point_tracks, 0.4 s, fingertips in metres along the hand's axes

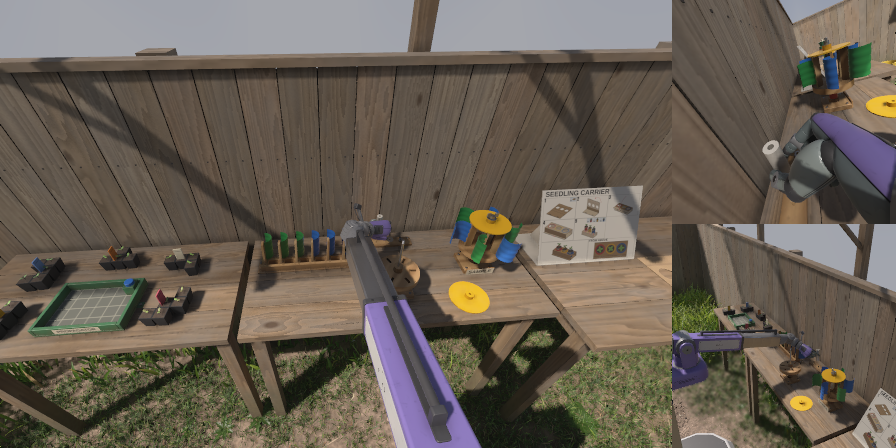R 178 -3 1183, 6 -10 99, 100 5 -5, 0, tips 15 31 122, 16 61 122, 7 31 72, -8 28 66, -17 30 57. Base. Camera 875, 0 -78 -63
0: (381.8, 225.6, 1.064)
1: (376.3, 222.2, 1.183)
2: (381.4, 222.5, 1.182)
3 thumb: (0.015, 0.031, 0.122)
4 index: (0.016, 0.061, 0.122)
5 middle: (0.007, 0.031, 0.072)
6 ring: (-0.008, 0.028, 0.066)
7 little: (-0.017, 0.030, 0.057)
base: (0.000, 0.000, 0.000)

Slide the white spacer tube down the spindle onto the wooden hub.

0: (387.1, 216.0, 0.966)
1: (382.7, 213.2, 1.086)
2: (388.1, 213.7, 1.083)
3 thumb: (0.017, 0.048, 0.116)
4 index: (0.018, 0.047, 0.118)
5 middle: (0.007, 0.033, 0.069)
6 ring: (-0.008, 0.029, 0.063)
7 little: (-0.016, 0.030, 0.058)
